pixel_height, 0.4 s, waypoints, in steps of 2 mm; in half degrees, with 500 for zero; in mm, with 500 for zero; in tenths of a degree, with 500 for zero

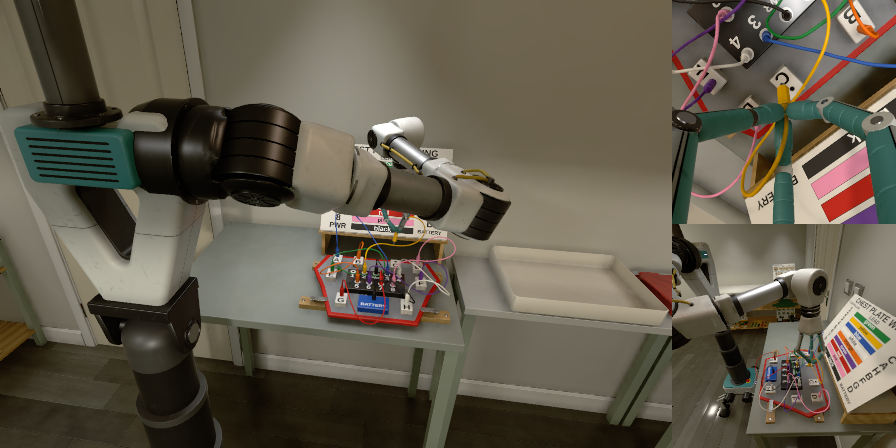R 193 516 975, 3 100 8, -15 -7 99, 2, tips 0 -6 200, 7 5 201, -7 3 200. Base. Camera 1549, 1 46 89, 100 -2 0

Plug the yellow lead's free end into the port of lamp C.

R397240485508500495498t500503499i495496498m501500500 B500500500
